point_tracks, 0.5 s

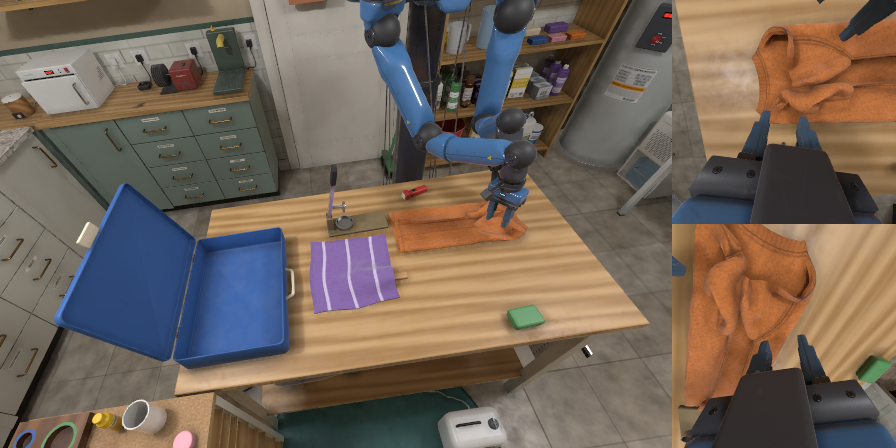R 499 -16 950, 10 73 68, 62 49 -62, 39. L 560 -120 1040, 14 86 49, -97 2 25, 39. Base. Camera 837, -8 -65 -75
0: (507.8, 186.1, 0.869)
1: (488.1, 213.2, 0.968)
2: (506.1, 222.3, 0.932)
10: (505.5, 152.8, 0.981)
11: (491.5, 187.8, 1.047)
12: (510.8, 187.0, 1.032)
base: (0.000, 0.000, 0.000)

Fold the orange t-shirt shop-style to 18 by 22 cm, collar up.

0: (522.6, 190.1, 0.873)
1: (498.4, 218.3, 0.967)
2: (519.8, 219.1, 0.957)
10: (506.8, 157.5, 0.983)
11: (491.0, 192.0, 1.050)
12: (509.9, 189.6, 1.048)
